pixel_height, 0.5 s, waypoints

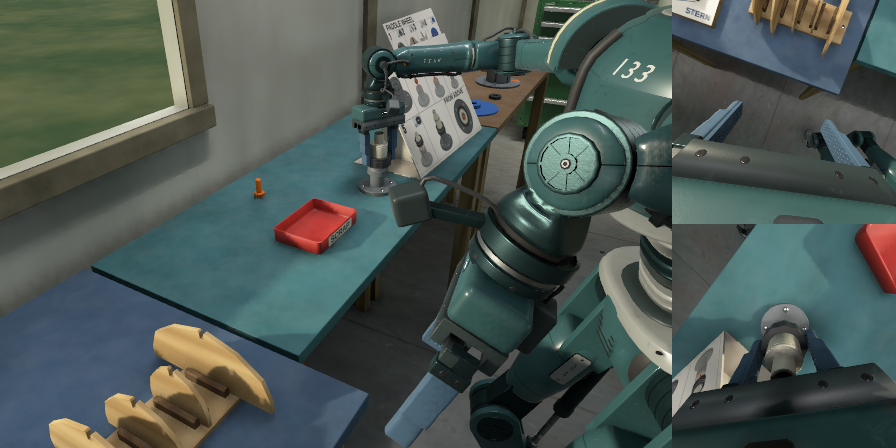R 95 458 1079, 3 100 -6, -87 0 -50, 58. L 70 317 295, -41 91 4, 37 13 92, 110. Base. Camera 538, 0 51 86, 100 1 0

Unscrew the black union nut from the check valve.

R378155081500393499490 L423374221 B500500500
